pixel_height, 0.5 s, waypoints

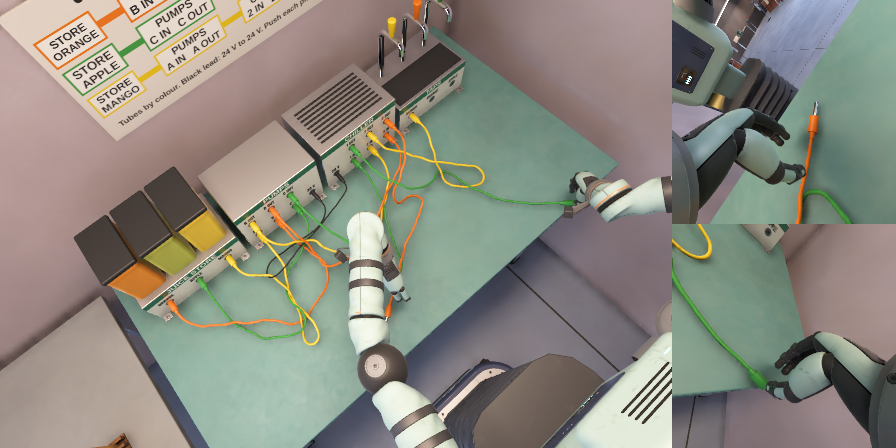R 490 1050 494, 10 100 1, 4 -1 100, 20, tips 13 23 104, 18 56 106, 4 56 105. L 28 1051 275, 9 99 5, -53 1 85, 39, tips 12 -13 104, 18 -65 105, 4 -65 105. Base. Camera 1104, -10 92 39, 99 10 0

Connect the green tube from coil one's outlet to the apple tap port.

R566200011500500500501t500500500i500501499 L392286053500500500501t500499500i500500500m500500500
